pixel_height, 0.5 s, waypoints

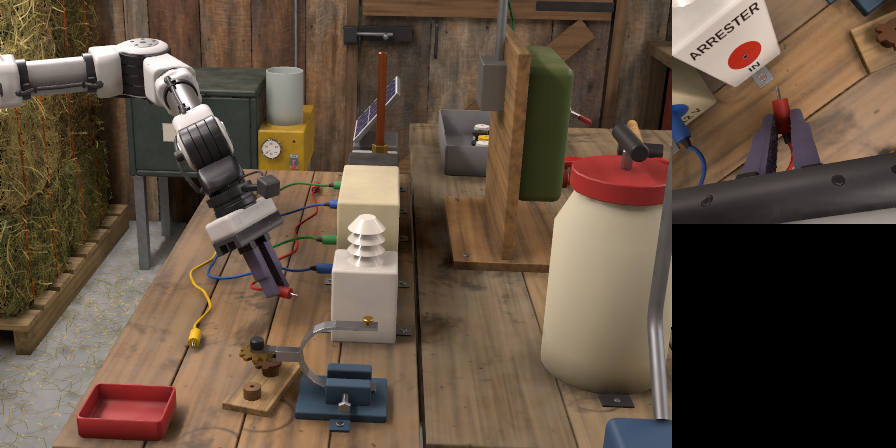R -80 542 1198, 44 86 -23, -47 0 -88, 14. Camera 605, 0 35 94, 100 -1 0

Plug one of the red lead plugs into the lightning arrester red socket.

R293288058500452500486
